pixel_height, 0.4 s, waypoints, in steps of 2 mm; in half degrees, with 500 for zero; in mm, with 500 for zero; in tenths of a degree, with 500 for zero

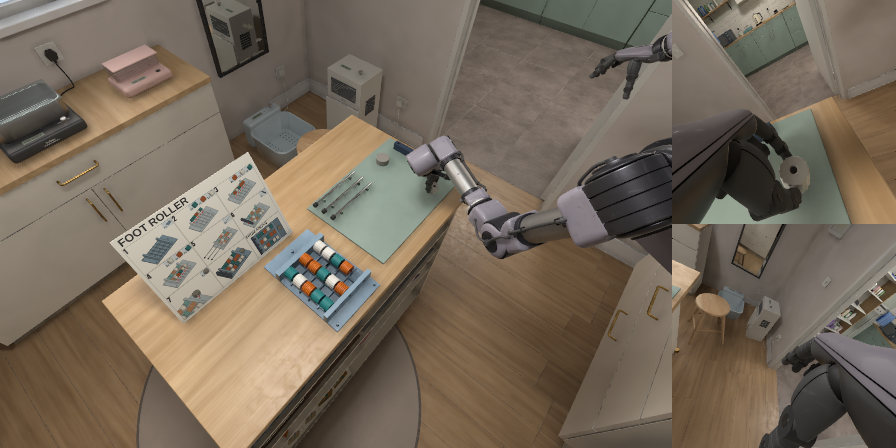R 823 636 971, 0 100 0, -37 0 93, 96, tips 15 -12 123, 26 105 124, 5 106 125, -16 106 122, -40 102 103. L 326 928 828, 11 99 -5, -45 1 -90, 18, tips 14 -23 124, 22 -67 125, 5 -45 63, -12 -42 56, -28 -40 51. Base. Camera 1837, 0 81 58, 100 0 0

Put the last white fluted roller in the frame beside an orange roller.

R610083600 L413200456528508538485t502488497i499512497m500500500r500499500l500500500 B500500500
